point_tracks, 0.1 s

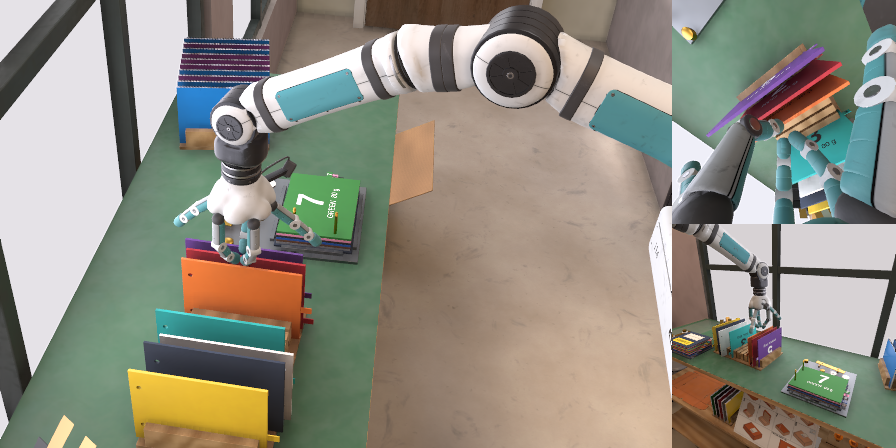R -150 44 1389, -6 79 61, -15 60 -79, 11, tips 0 -14 147, 113 -37 129, 8 11 146, -8 11 146, -113 -37 129. Base. Camera 1076, 6 -79 -61
0: (240.6, 189.6, 1.316)
1: (243.4, 244.6, 1.402)
2: (238.8, 256.8, 1.377)
3: (0.000, -0.014, 0.147)
4: (0.113, -0.037, 0.129)
5: (0.008, 0.011, 0.146)
6: (-0.008, 0.011, 0.146)
7: (-0.113, -0.037, 0.129)
base: (0.000, 0.000, 0.000)

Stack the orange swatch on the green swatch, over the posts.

0: (240.4, 191.5, 1.318)
1: (243.2, 246.4, 1.404)
2: (238.6, 258.5, 1.380)
4: (0.112, -0.036, 0.130)
6: (-0.007, 0.010, 0.146)
